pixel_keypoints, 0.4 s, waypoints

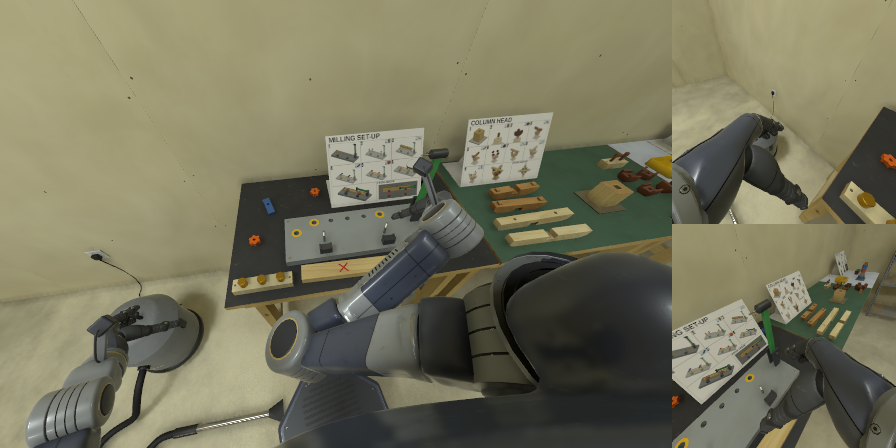R 199 -41 566, -31 4 95, 87 -38 31, 96, tips 15 -12 123, 21 106 124, 4 106 125, -13 107 122, -28 104 102. L -444 228 544, 18 -1 98, 96 21 -17, 96, tips 15 12 123, 21 -106 124, 4 -106 125, -13 -107 122, -28 -104 102. Base. Head -19 51. Camera 719, 0 -62 -78

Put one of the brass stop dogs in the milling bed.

R615465497 L255678497 B520466491
